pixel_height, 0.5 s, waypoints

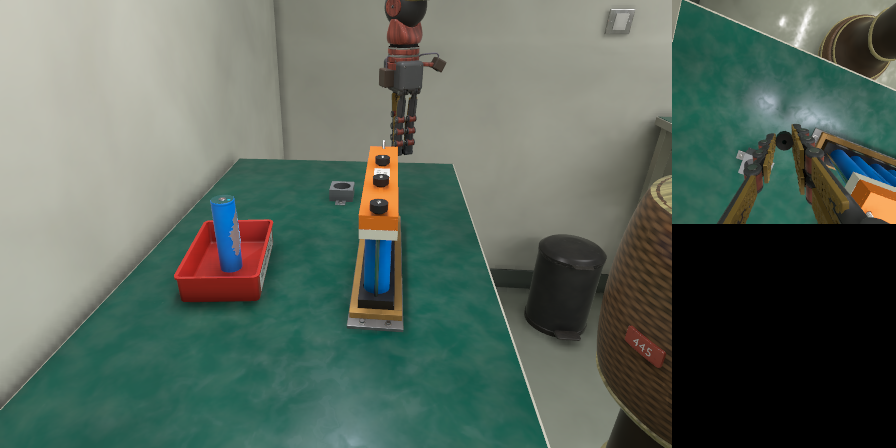R 137 298 980, 1 100 0, 30 0 -95, 23. Base. Camera 444, -1 45 89, 100 1 0

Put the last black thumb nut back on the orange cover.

R394109233498377500491
